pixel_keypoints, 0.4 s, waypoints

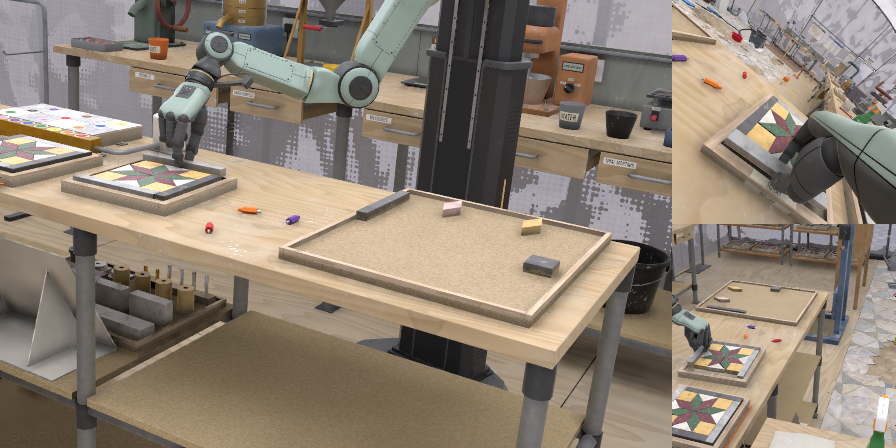R -331 -143 1938, -11 96 24, -40 18 -90, 6, tips 20 40 148, 21 75 150, 8 54 76, -13 52 67. Base. Camera 535, 8 -95 -31

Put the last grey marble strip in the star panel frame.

R355320506351402499346402502t503524491i504477492m500500500r500500500 B500500500
